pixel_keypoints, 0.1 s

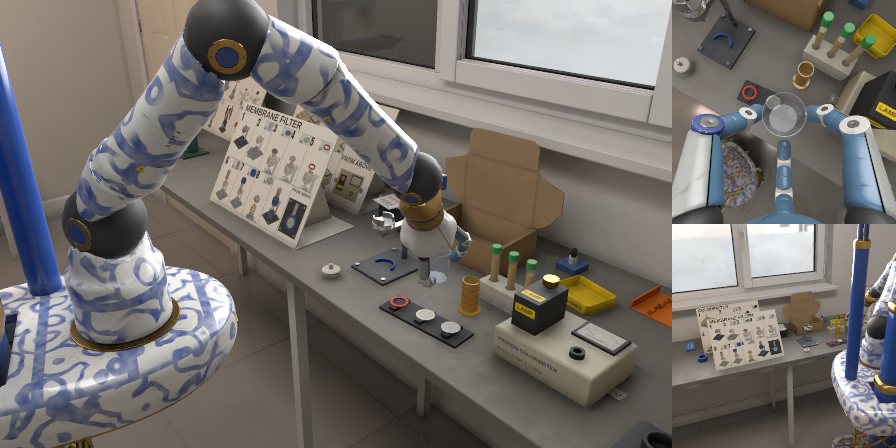R 174 64 1060, 24 51 83, 65 55 -53, 50, tips 0 -33 146, 27 18 147, -30 17 147. Base. Camera 689, -3 -90 -43

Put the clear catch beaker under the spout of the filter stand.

R571472548566511541590535553t500507498i492491497m500500500
